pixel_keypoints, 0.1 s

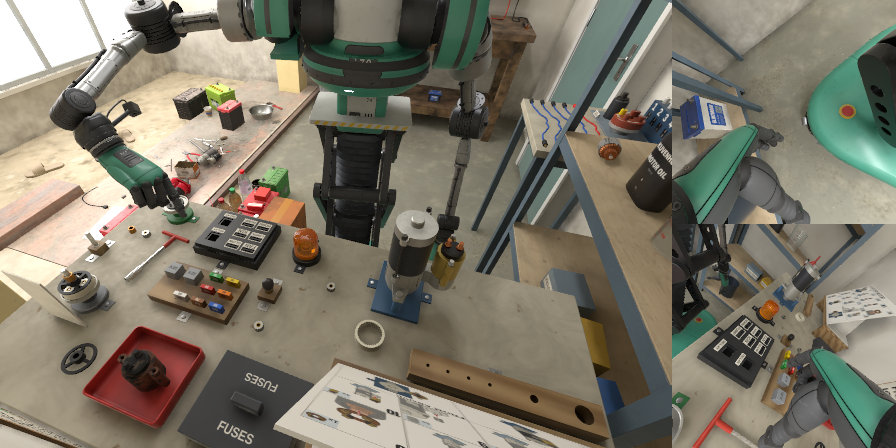R -379 -38 671, -4 77 63, 94 25 -24, 71, tips 15 -12 123, 16 106 124, 6 43 74, -10 40 66, -21 39 60. L 369 150 1227, 7 30 95, 13 -95 29, 96, tips 15 12 123, 21 -106 124, 4 -106 125, -13 -107 122, -28 -104 102. Base. Camera 1447, 1 -72 -70

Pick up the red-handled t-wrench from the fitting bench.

R306397498309466497340480499t500500500i500500500m500500500r500500500l500500500 L599546500592534500591577500 B487488463
